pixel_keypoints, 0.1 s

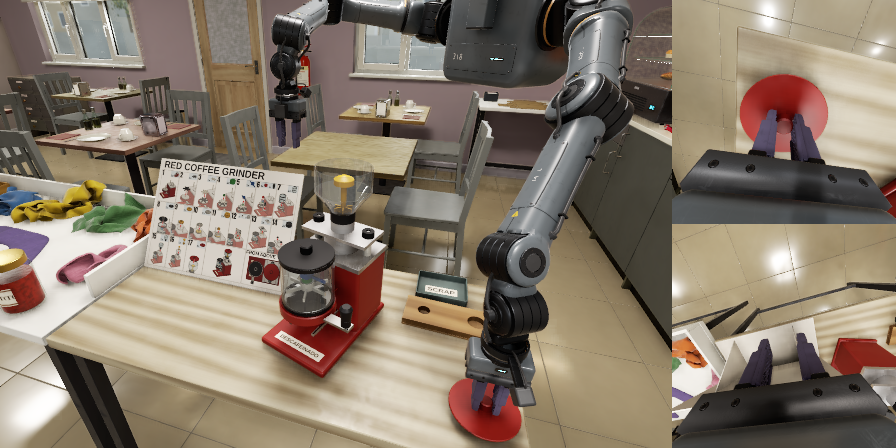R -138 -239 1046, -2 89 46, 93 18 -32, 36. L 264 313 626, -1 88 47, -96 -14 24, 23. Base. Camera 1344, 1 -88 -47

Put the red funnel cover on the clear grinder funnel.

R451314500444376500461379500 L669663465641737468664745469 B500500500
